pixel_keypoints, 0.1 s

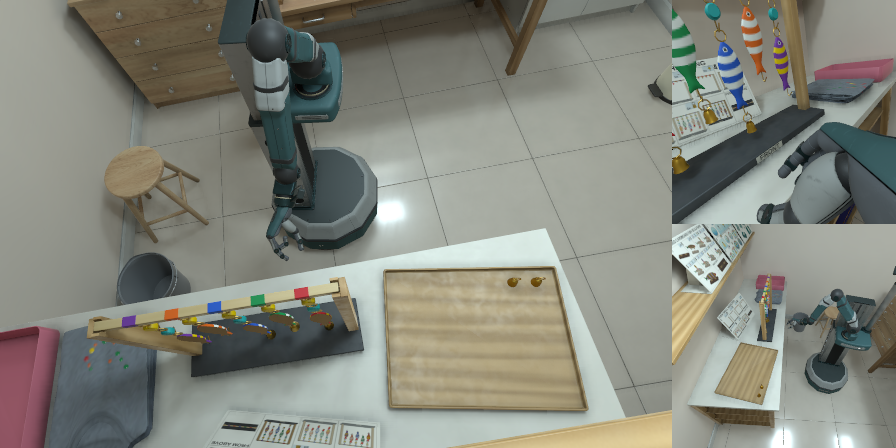R -130 83 1119, 50 82 26, -82 55 -16, 22, tips 16 21 124, 15 73 126, 6 43 74. Base. Camera 1908, -10 -40 -91

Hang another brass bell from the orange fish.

R434490500461535499451545501t500500500i500500500m500500500 B555500497
